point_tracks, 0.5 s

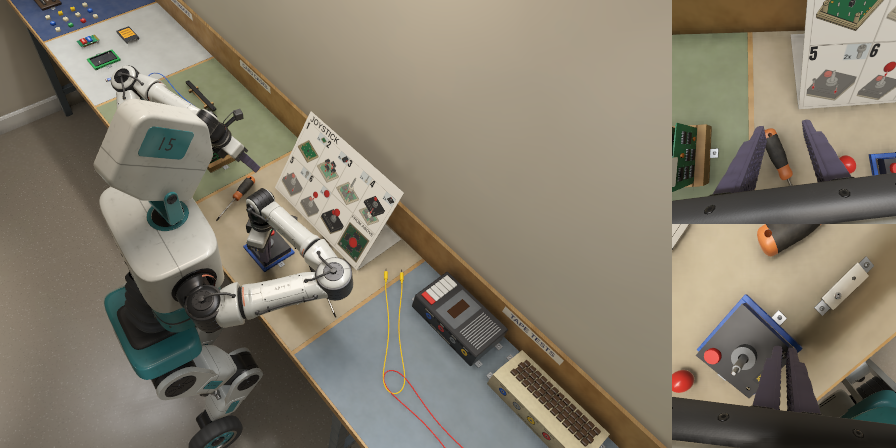R -212 96 1704, -5 59 80, -26 77 -58, 8. L -275 -194 1812, 35 34 87, 68 55 -49, 50. Base. Camera 1483, 5 -60 -80
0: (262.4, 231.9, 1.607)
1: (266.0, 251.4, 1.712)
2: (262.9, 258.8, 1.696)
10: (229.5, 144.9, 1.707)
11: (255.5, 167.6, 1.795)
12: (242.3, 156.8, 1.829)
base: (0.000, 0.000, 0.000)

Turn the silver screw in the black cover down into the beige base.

0: (262.5, 232.3, 1.608)
1: (267.7, 250.0, 1.716)
2: (261.4, 260.9, 1.692)
10: (229.5, 144.9, 1.707)
11: (255.5, 167.7, 1.795)
12: (242.3, 156.9, 1.829)
